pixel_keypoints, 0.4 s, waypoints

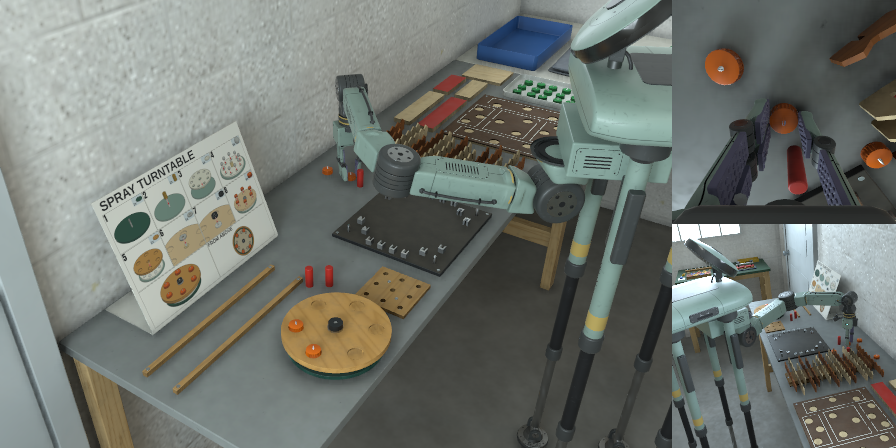R 41 -149 1936, 2 83 56, 96 -18 23, 28. Base. Camera 992, -1 -83 -56

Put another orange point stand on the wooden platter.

R513338480510399483517397479 B500500500
